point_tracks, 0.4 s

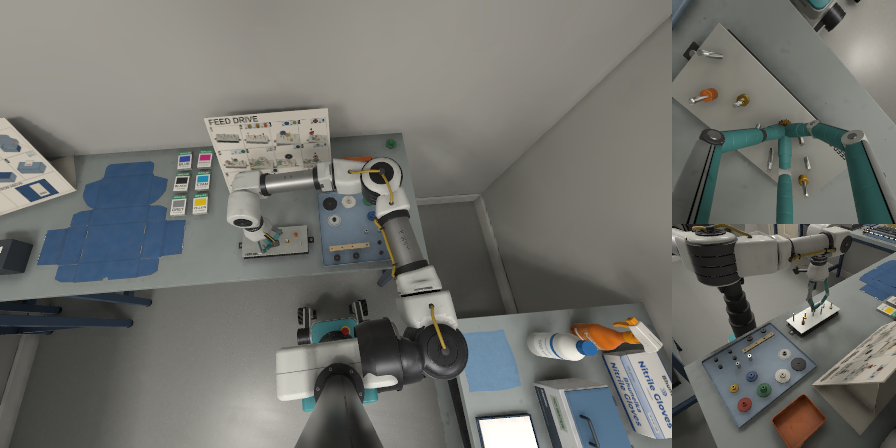R -237 69 970, 0 36 93, -94 32 -12, 0, tips 0 -4 199, 5 4 199, -4 3 199. Base. Camera 1788, 0 -36 -93
0: (260.0, 231.2, 0.858)
1: (271.5, 241.5, 0.971)
2: (266.1, 243.3, 0.969)
3: (0.000, -0.004, 0.199)
4: (0.005, 0.004, 0.199)
5: (-0.004, 0.003, 0.199)
base: (0.000, 0.000, 0.000)

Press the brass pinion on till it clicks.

0: (259.4, 230.9, 0.854)
1: (271.2, 241.2, 0.967)
2: (265.3, 243.2, 0.964)
3: (0.000, 0.005, 0.196)
4: (-0.007, -0.004, 0.195)
5: (0.009, -0.005, 0.194)
